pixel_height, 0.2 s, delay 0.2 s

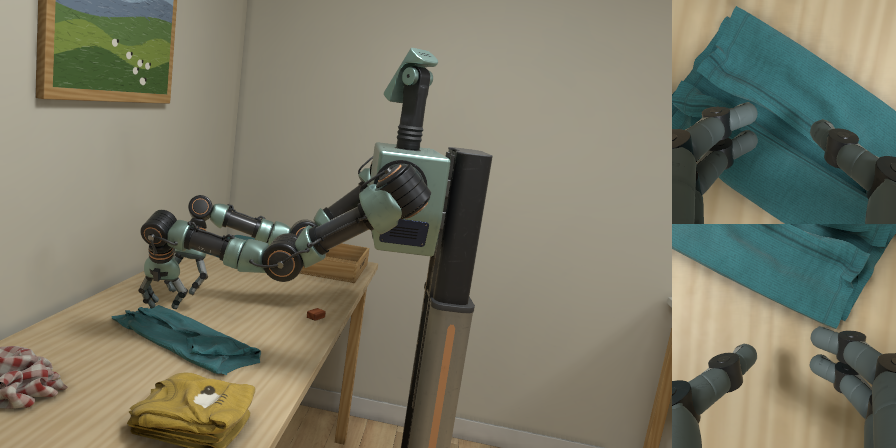R -370 578 1721, -7 93 -37, -99 -3 12, 39, tips 0 -29 146, 12 28 147, -12 27 147. L -385 576 1582, 1 93 37, 99 3 -10, 39, tips 0 29 146, 12 -28 147, -12 -28 147. Base. Camera 646, 2 19 98, 99 -12 0

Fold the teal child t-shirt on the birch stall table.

R181287068500500500501t500500500i500500500m500500500 L163301070500500500501t500499500i500500500m500500500 B537624397
